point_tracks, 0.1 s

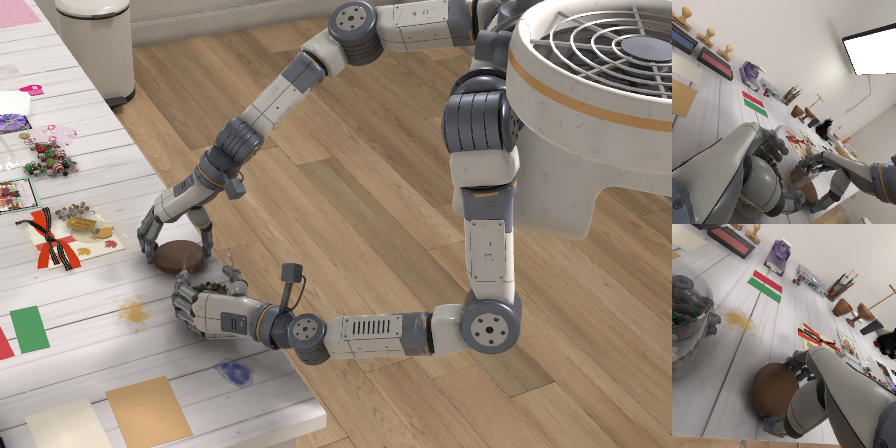R -258 47 1768, -3 83 56, -98 8 -17, 74, tips 15 5 125, 21 95 125, 4 92 125, -12 88 122, -28 90 109. L -205 82 1644, -37 -45 81, 93 -16 34, 51, tips 17 -7 123, 20 -74 124, 3 -72 126, -13 -76 122, -28 -84 109. Camera 1062, 5 -83 -56
0: (175.3, 189.7, 1.701)
1: (207.6, 248.7, 1.776)
2: (150.6, 253.5, 1.760)
3: (0.015, 0.005, 0.125)
4: (0.021, 0.095, 0.125)
5: (0.004, 0.092, 0.125)
6: (-0.012, 0.088, 0.122)
7: (-0.028, 0.090, 0.109)
10: (224.1, 316.5, 1.546)
11: (223.9, 272.0, 1.656)
12: (179.0, 280.3, 1.632)
13: (0.017, -0.007, 0.123)
14: (0.020, -0.074, 0.124)
15: (0.003, -0.072, 0.126)
16: (-0.013, -0.076, 0.122)
17: (-0.028, -0.084, 0.109)

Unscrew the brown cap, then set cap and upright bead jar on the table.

0: (175.5, 189.4, 1.702)
1: (203.2, 248.8, 1.776)
2: (155.4, 252.7, 1.762)
3: (0.017, 0.041, 0.119)
4: (0.020, 0.071, 0.125)
5: (0.005, 0.079, 0.124)
10: (224.3, 316.1, 1.547)
11: (219.5, 272.6, 1.654)
12: (184.0, 279.2, 1.635)
13: (0.018, -0.044, 0.118)
14: (0.020, -0.049, 0.118)
15: (0.004, -0.056, 0.121)
16: (-0.012, -0.070, 0.121)
17: (-0.028, -0.083, 0.109)
